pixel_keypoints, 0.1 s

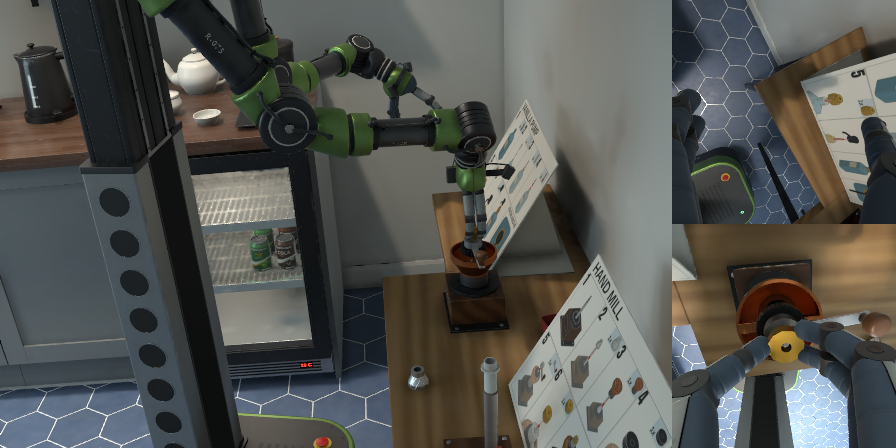R 273 9 1632, 11 93 35, -1 35 -94, 19, tips 0 -19 144, 12 17 146, -12 18 146. L 216 -275 2127, 50 72 48, 75 -9 -65, 126, tips 0 75 145, 12 -74 147, -12 -74 147. Base. Camera 974, -10 -88 -45

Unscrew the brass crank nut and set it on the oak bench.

R628421498630503494638507505t500533482i500475488m500474488 L560286500 B500500500
